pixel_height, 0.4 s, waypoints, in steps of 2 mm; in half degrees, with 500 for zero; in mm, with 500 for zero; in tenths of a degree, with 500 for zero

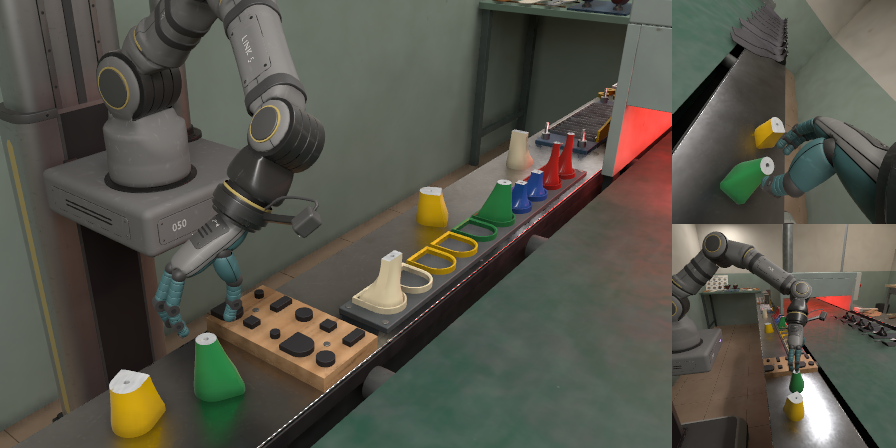R -142 421 629, 0 100 0, -91 0 -42, 40, tips 13 13 105, 20 65 105, 6 66 106. Base. Camera 1277, 0 44 90, 100 0 0

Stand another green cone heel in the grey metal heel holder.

R206334418500498500499t500500500i500501500m500501500 B500500500
